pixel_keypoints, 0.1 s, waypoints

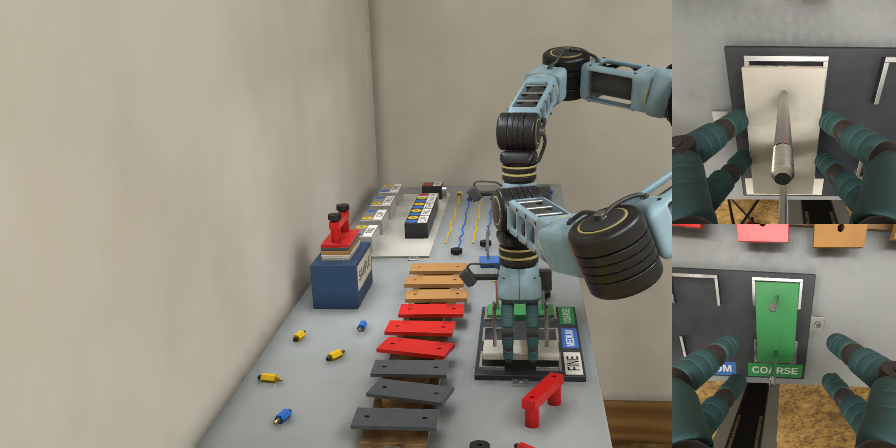R 328 54 1685, 5 97 24, 13 -24 96, 65, tips 19 -41 130, 19 41 131, -19 40 131, -19 -40 131. L 290 190 1483, 7 97 24, 19 -25 95, 50, tips 19 33 131, 19 -34 131, -19 -34 131, -19 33 131. Base. Camera 596, -6 -97 -24

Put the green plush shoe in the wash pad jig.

R680436503684544501679524505t500499500i500500500m500501500 L681569500682668496682688505t500489498i500521495m500521495r500480495 B500500500
